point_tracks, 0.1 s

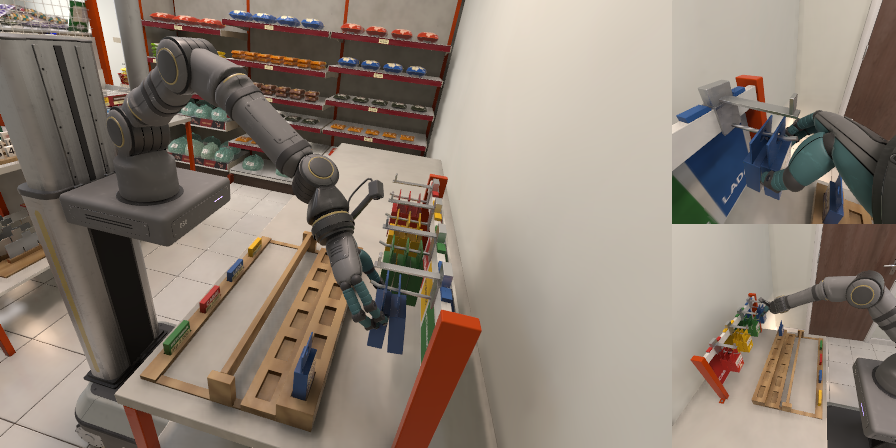R 64 115 458, 60 76 24, -23 45 -86, 45, tips 12 10 104, 18 68 105, 3 69 105. Base. Camera 1313, 11 -87 -48
0: (329.3, 240.6, 0.430)
1: (382.4, 289.5, 0.487)
2: (377.3, 320.2, 0.430)
3: (0.012, 0.010, 0.104)
4: (0.018, 0.068, 0.105)
5: (0.003, 0.069, 0.105)
base: (0.000, 0.000, 0.000)

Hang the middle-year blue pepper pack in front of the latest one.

0: (329.3, 240.8, 0.430)
1: (381.9, 292.7, 0.481)
2: (377.9, 316.5, 0.437)
3: (0.012, 0.016, 0.104)
4: (0.018, 0.064, 0.105)
5: (0.004, 0.066, 0.105)
